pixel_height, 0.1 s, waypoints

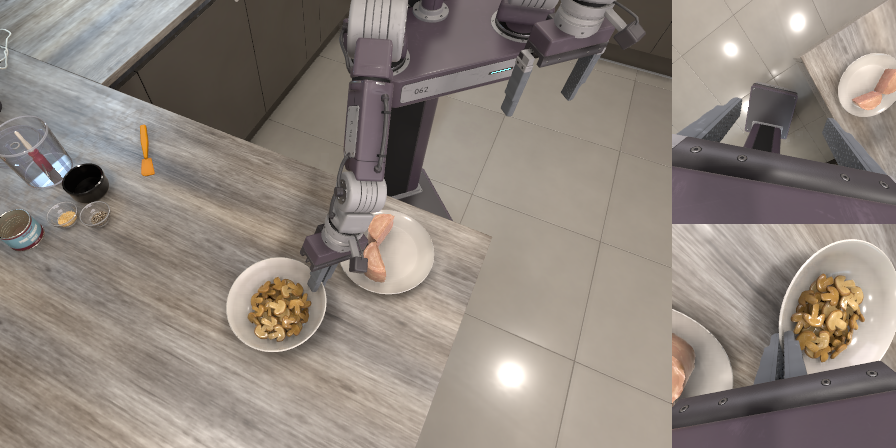R -47 820 376, -31 94 -17, -80 -35 -48, 5. L 349 548 600, 0 100 0, -95 0 -31, 110. Camera 869, -1 85 53, 100 1 0

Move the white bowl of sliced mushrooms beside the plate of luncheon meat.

R345306049499499500495 L538097322500500500500
